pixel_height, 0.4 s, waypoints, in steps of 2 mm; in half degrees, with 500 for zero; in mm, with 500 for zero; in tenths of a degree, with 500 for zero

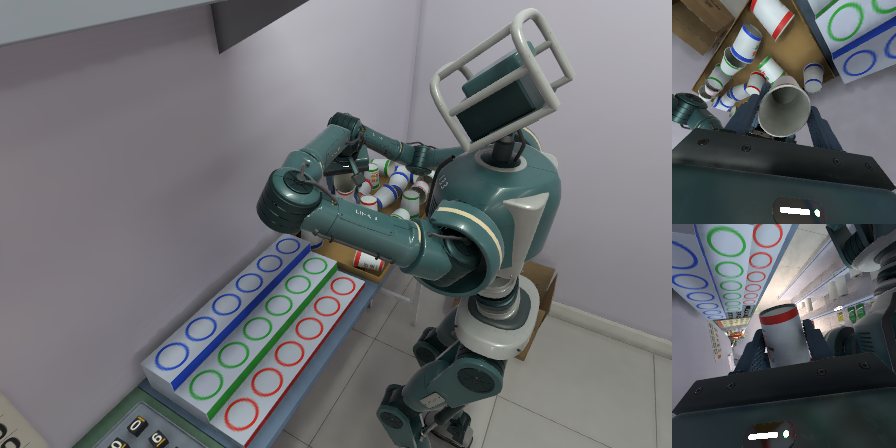R 19 594 934, 0 53 -85, 100 0 0, 51. L 19 556 915, 2 91 42, -99 7 -12, 66. Base. Camera 1703, 0 60 80, 100 1 0

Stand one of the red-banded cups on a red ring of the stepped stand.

R344190555500500500499 L344182574500500500492
